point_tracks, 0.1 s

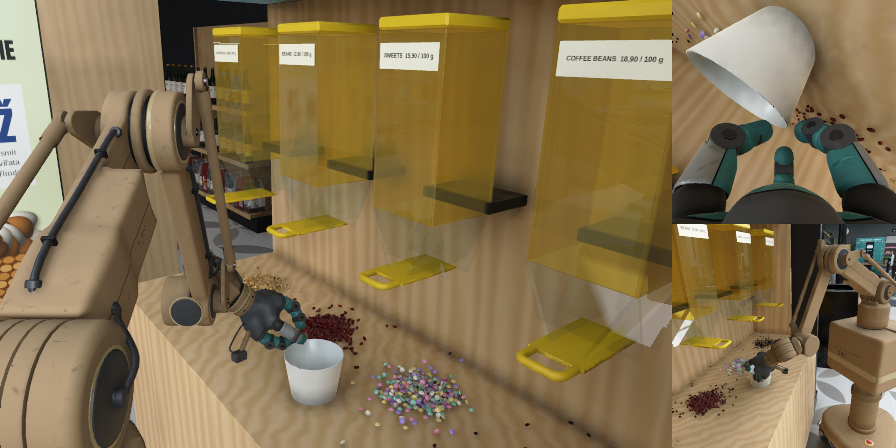R -85 220 1085, 73 56 39, -41 -11 91, 28, tips 0 -25 119, 21 12 119, -21 12 119. Camera 1361, 1 -95 -30
0: (245.6, 302.3, 1.038)
1: (296.8, 335.6, 1.064)
2: (288.9, 328.7, 1.107)
3: (0.000, -0.025, 0.119)
4: (0.021, 0.012, 0.119)
5: (-0.021, 0.012, 0.119)

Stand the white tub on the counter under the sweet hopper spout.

0: (249.7, 311.9, 1.046)
1: (300.5, 344.9, 1.072)
2: (292.5, 337.6, 1.115)
3: (0.000, -0.024, 0.120)
